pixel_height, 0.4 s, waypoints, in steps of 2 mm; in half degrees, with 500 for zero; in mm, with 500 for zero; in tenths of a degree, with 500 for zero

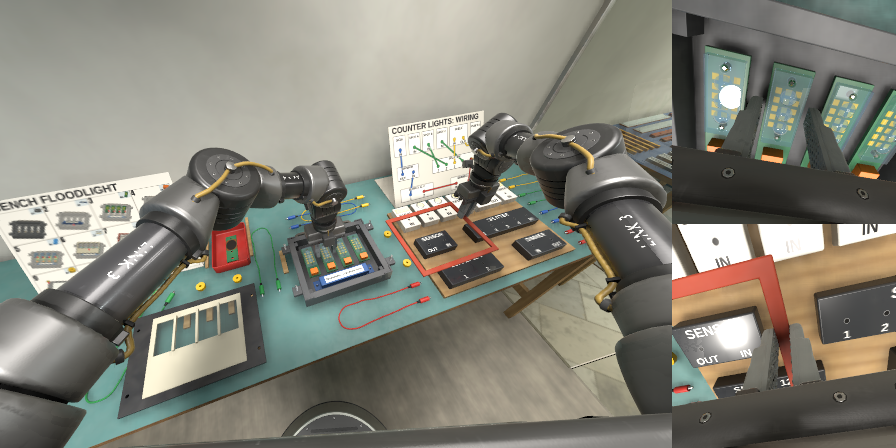R 413 558 557, 0 100 0, 94 0 35, 13. L -33 629 460, 0 100 0, 94 0 34, 41. Base. Camera 1533, 0 74 67, 100 0 0

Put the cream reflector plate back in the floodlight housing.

R463212487500500500487 L323243470500500500500 B500500500
